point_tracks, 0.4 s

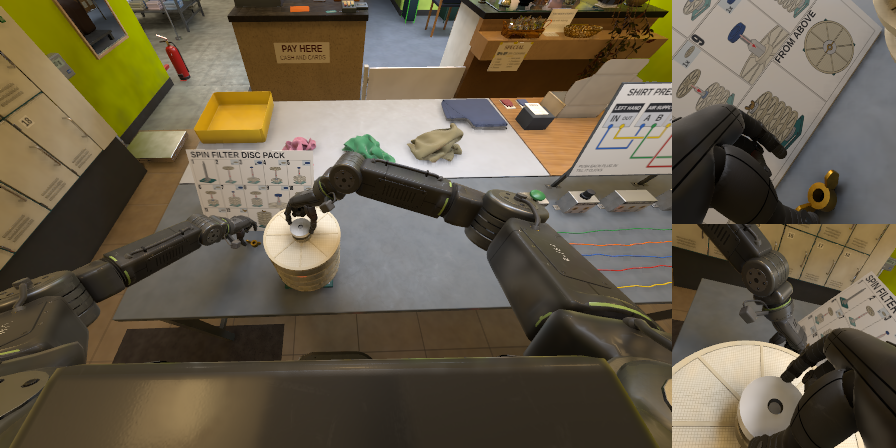R -93 4 580, -15 78 61, -91 -35 23, 34, tips 13 7 105, 13 69 106, 5 38 52, -8 35 47, -18 35 43. L -302 41 785, 1 56 83, -36 77 -52, 34, tips 13 -7 105, 13 -72 105, 5 -37 63, -8 -34 55, -18 -33 51. Base. Head -1 56. Camera 743, 0 -56 -83
0: (302.0, 183.3, 0.507)
1: (308.4, 228.2, 0.573)
2: (290.1, 220.8, 0.586)
3: (0.013, 0.007, 0.105)
4: (0.013, 0.069, 0.106)
5: (0.005, 0.038, 0.052)
6: (-0.008, 0.035, 0.047)
7: (-0.018, 0.035, 0.043)
10: (236.1, 214.6, 0.686)
11: (244.5, 241.2, 0.771)
12: (253.3, 228.7, 0.799)
13: (0.013, -0.007, 0.105)
14: (0.013, -0.072, 0.105)
15: (0.005, -0.037, 0.063)
16: (-0.008, -0.034, 0.055)
17: (-0.018, -0.033, 0.051)
base: (0.000, 0.000, 0.000)
head: (-0.015, 0.977)

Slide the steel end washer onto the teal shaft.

0: (302.5, 186.8, 0.517)
1: (306.2, 229.6, 0.585)
2: (293.2, 224.3, 0.594)
3: (0.014, 0.019, 0.104)
4: (0.014, 0.056, 0.104)
6: (-0.008, 0.036, 0.047)
10: (236.2, 214.6, 0.686)
11: (244.5, 241.2, 0.771)
12: (253.3, 228.7, 0.799)
15: (0.006, -0.036, 0.062)
17: (-0.018, -0.032, 0.050)
head: (-0.016, 0.976)
